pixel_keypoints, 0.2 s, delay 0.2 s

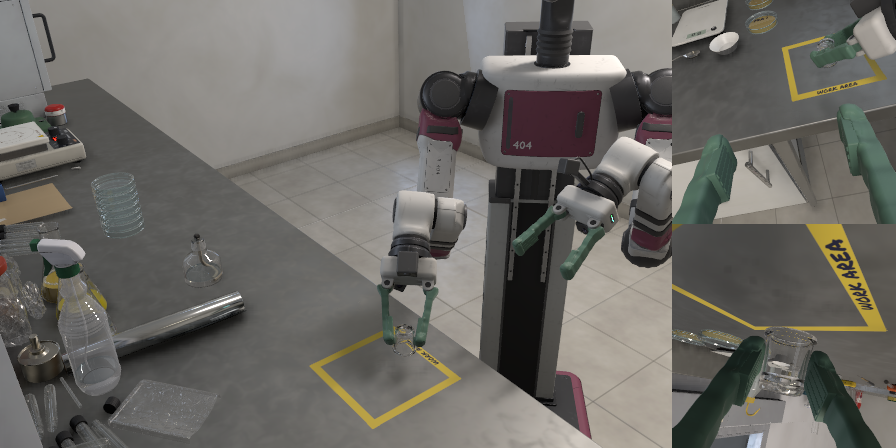R 105 170 1022, -11 91 -40, 98 4 -18, 29. L 318 49 1017, -69 70 -19, -57 -36 74, 76. Camera 1597, -6 -88 -47

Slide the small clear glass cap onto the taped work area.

R594593463596708454610706463 L755465500
